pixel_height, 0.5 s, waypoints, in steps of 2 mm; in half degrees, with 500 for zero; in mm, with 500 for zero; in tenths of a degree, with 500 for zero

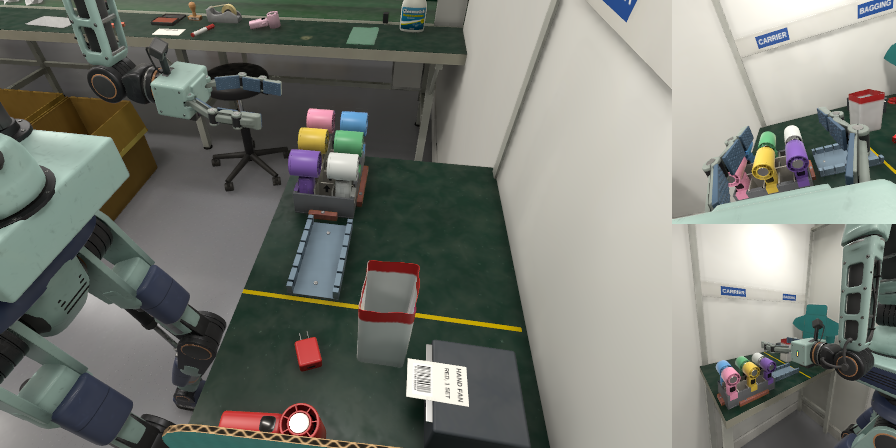R -128 326 629, 98 9 -18, -18 0 -98, 110. Base. Camera 1362, -1 71 71, 100 1 0

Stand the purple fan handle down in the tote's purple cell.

done
